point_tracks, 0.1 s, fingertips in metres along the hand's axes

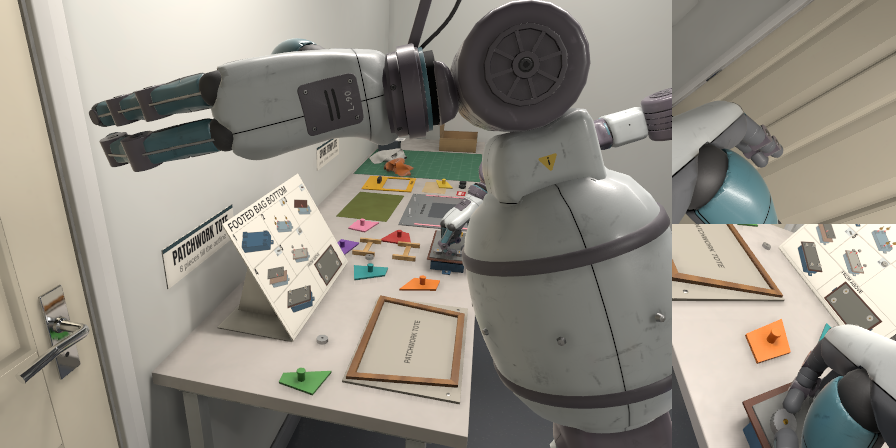R 347 86 1389, 3 93 37, -93 15 -32, 7, tips 24 38 132, 27 76 135, 9 54 84. L -119 -106 408, -73 -16 67, 65 -45 61, 119, tips 21 14 152, 30 -130 154, 6 -130 154. Base. Camera 636, -1 -93 -36
0: (459.4, 213.7, 1.345)
1: (460.5, 252.2, 1.394)
2: (452.5, 253.8, 1.385)
3 thumb: (0.024, 0.038, 0.132)
4 index: (0.027, 0.076, 0.135)
5 middle: (0.009, 0.054, 0.084)
10: (287.8, 93.2, 0.328)
11: (255.6, 74.2, 0.450)
12: (116.4, 123.4, 0.366)
13 thumb: (0.021, 0.014, 0.152)
14 index: (0.030, -0.130, 0.154)
15 middle: (0.006, -0.130, 0.154)
base: (0.000, 0.000, 0.000)

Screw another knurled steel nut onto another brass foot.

0: (460.1, 214.2, 1.346)
1: (460.8, 253.2, 1.391)
2: (453.0, 253.8, 1.388)
3 thumb: (0.025, 0.040, 0.131)
4 index: (0.027, 0.074, 0.134)
10: (287.5, 93.5, 0.328)
11: (255.3, 74.5, 0.451)
12: (116.3, 123.8, 0.367)
13 thumb: (0.021, 0.013, 0.152)
